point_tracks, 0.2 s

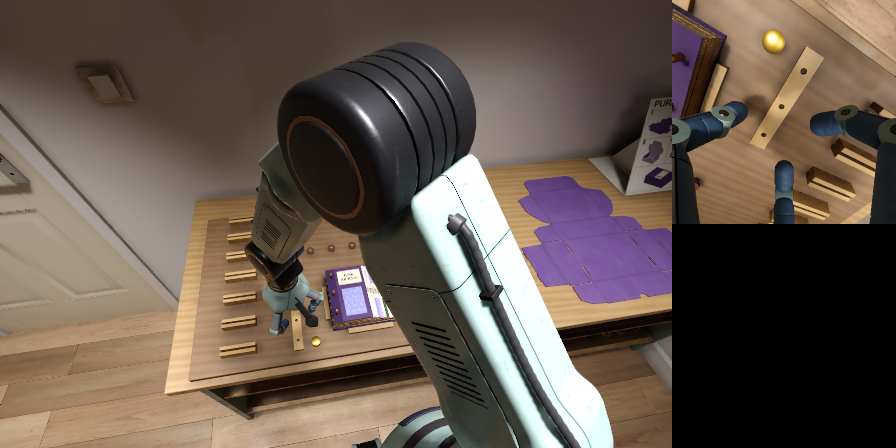R -101 199 718, 0 62 78, -99 13 -10, 57, tips 0 -44 145, 28 16 134, -29 17 135. Base. Head -9 52. Camera 765, 0 -62 -78
0: (284.1, 285.5, 0.624)
1: (307.8, 307.3, 0.722)
2: (274.0, 312.5, 0.714)
3: (0.000, -0.044, 0.145)
4: (0.028, 0.016, 0.134)
5: (-0.029, 0.017, 0.135)
base: (0.000, 0.000, 0.000)
head: (-0.149, 0.900)

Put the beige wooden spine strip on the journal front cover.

0: (285.9, 291.5, 0.645)
1: (306.5, 312.3, 0.743)
2: (277.8, 316.8, 0.736)
3: (0.000, -0.032, 0.133)
4: (0.027, 0.015, 0.133)
5: (-0.027, 0.016, 0.133)
